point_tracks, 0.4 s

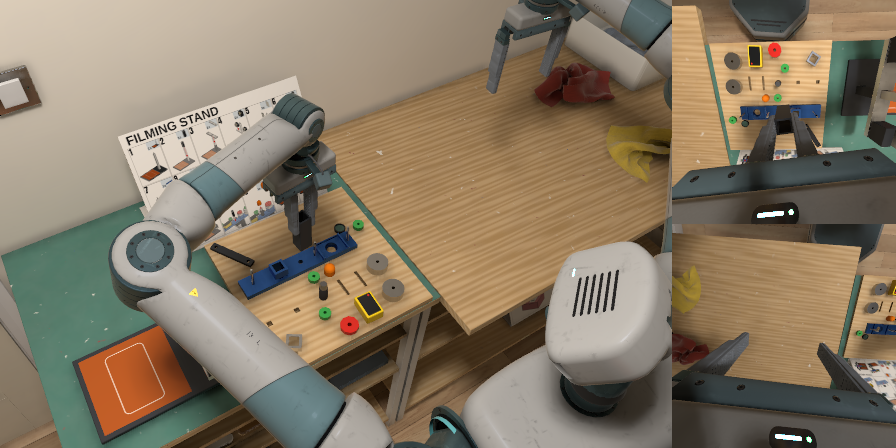R 386 -309 1284, -2 65 76, -90 33 -30, 128. L -67 -2 1183, -2 64 77, -79 47 -41, 27. Camera 1123, 2 -64 -76
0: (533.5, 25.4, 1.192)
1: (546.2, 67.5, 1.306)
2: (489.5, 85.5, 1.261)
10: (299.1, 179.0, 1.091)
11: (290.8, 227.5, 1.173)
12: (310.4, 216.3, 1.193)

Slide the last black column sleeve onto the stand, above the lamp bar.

0: (533.4, 25.4, 1.192)
1: (546.1, 67.4, 1.305)
2: (489.4, 85.6, 1.261)
10: (247.3, 181.0, 1.009)
11: (248.2, 229.9, 1.096)
12: (258.0, 224.9, 1.104)
